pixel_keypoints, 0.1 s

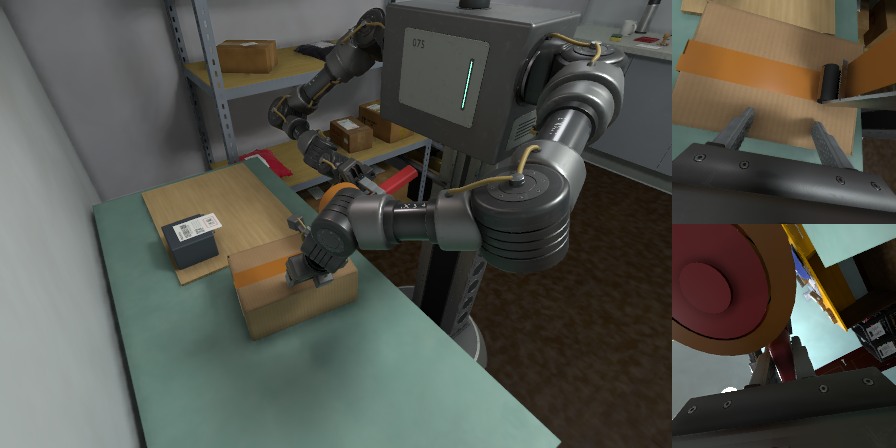R 106 -63 837, 54 47 -70, 39 59 70, 22. L -59 111 789, -22 36 90, 90 -28 33, 80. Base. Camera 695, -2 -78 -62

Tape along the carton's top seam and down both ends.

R531433530559458544562467524 L483554508494567506452589507 B500500500
